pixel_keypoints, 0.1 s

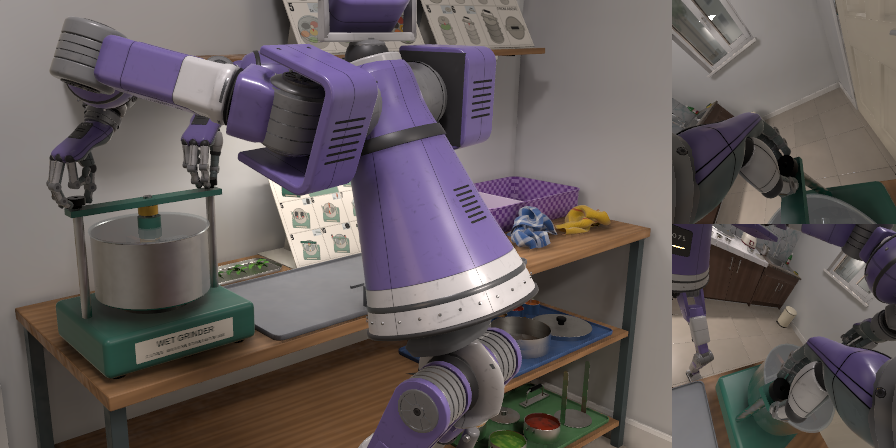R -258 -90 1508, 1 97 26, -27 25 -93, 33, tips 15 22 125, 24 71 125, 6 71 125, -10 40 66. L -466 -46 1344, 1 97 25, 54 -22 81, 33, tips 15 -23 125, 23 -71 126, 6 -71 125, -10 -40 66. Base. Camera 610, 0 -97 -26

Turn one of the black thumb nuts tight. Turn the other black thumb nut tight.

R369343500377429498367435502t500503500i500497500m500497500r500500500 L235361500252457497231463503t500496500i500504500m500503500r500500500 B500500500
